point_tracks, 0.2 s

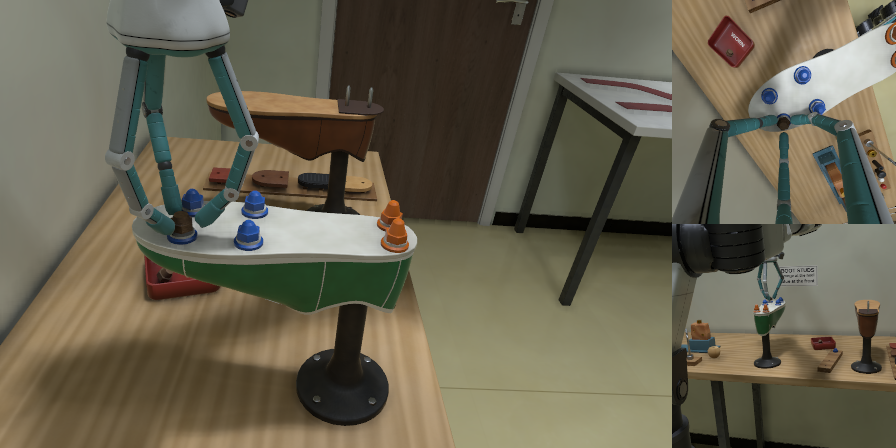R -137 -10 453, -10 85 51, 56 47 -68, 23, tips 0 -18 200, 16 9 199, -15 9 199. Camera 477, 9 -85 -51
0: (171.4, 75.9, 0.391)
1: (171.7, 201.1, 0.468)
2: (188.9, 223.6, 0.438)
3: (0.000, -0.018, 0.200)
4: (0.016, 0.009, 0.199)
5: (-0.015, 0.009, 0.199)

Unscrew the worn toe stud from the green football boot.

0: (170.6, 75.4, 0.390)
1: (186.2, 200.6, 0.470)
2: (173.0, 223.5, 0.435)
3: (0.000, -0.015, 0.200)
4: (0.014, 0.008, 0.199)
5: (-0.013, 0.008, 0.199)
